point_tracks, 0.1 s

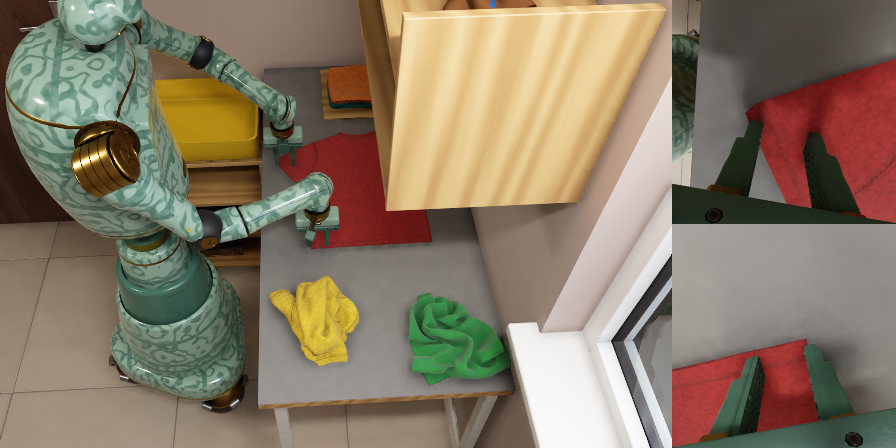R -48 47 1726, 0 63 78, -100 4 -3, 34. L -152 -189 1914, 0 62 79, 100 -4 3, 34. Base. Camera 2193, 0 -62 -78
0: (316.0, 212.1, 1.632)
1: (327.0, 239.9, 1.727)
2: (307.2, 240.8, 1.725)
10: (281.6, 130.8, 1.819)
11: (293.4, 159.6, 1.915)
12: (275.2, 160.3, 1.913)
base: (0.000, 0.000, 0.000)

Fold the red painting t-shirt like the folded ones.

0: (316.3, 212.9, 1.635)
1: (327.2, 240.7, 1.730)
2: (307.3, 241.6, 1.728)
10: (281.9, 131.6, 1.822)
11: (293.5, 160.4, 1.917)
12: (275.4, 161.1, 1.916)
